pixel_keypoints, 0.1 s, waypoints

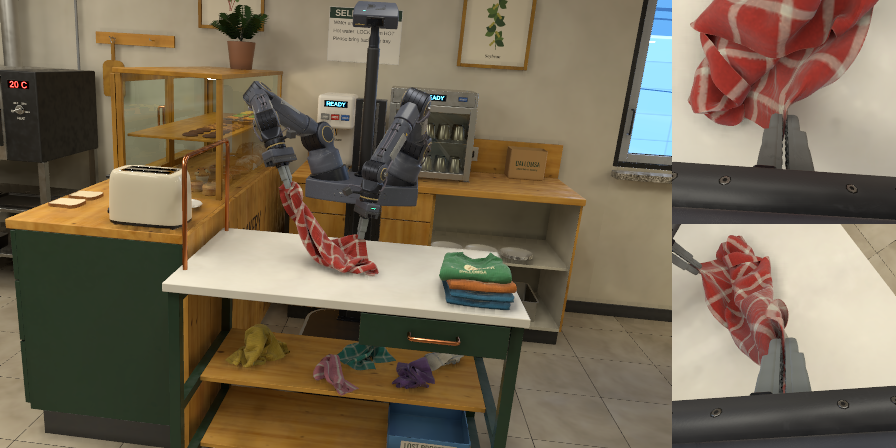R -155 -130 1948, 32 95 -3, -59 18 -78, 3. L 84 40 2029, -21 96 16, -31 -22 92, 3. Base. Camera 1452, 6 -96 -27

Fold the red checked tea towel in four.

R440382503454432505448433501 L536449494526498496530502491 B500500500
